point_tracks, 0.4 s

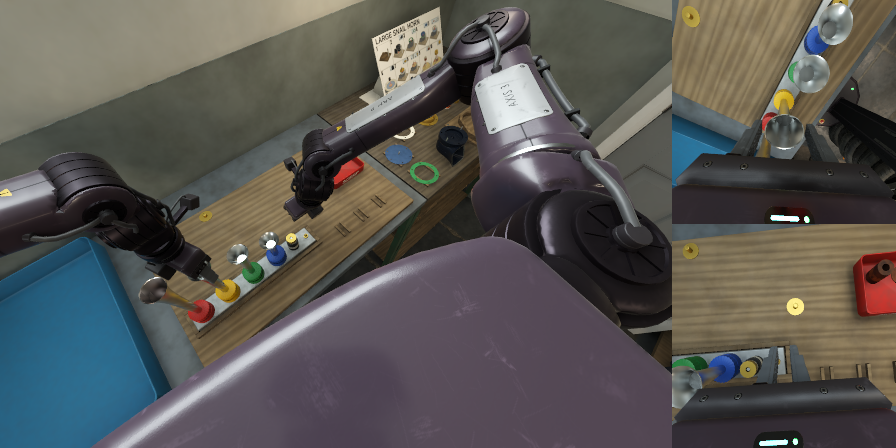R -96 -39 727, -25 22 94, 75 -57 33, 16. L -296 101 547, 0 50 86, 91 36 -21, 61. Camera 753, 0 -50 -87
0: (307.6, 196.4, 0.614)
1: (296.4, 213.0, 0.721)
2: (306.4, 206.1, 0.733)
10: (165.8, 246.4, 0.443)
11: (213.2, 277.4, 0.538)
12: (183.4, 262.4, 0.556)

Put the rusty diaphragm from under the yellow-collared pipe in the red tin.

0: (307.7, 196.5, 0.615)
1: (296.5, 213.2, 0.722)
2: (306.4, 206.3, 0.734)
10: (166.5, 246.5, 0.444)
11: (198.0, 287.8, 0.528)
12: (198.9, 252.8, 0.567)
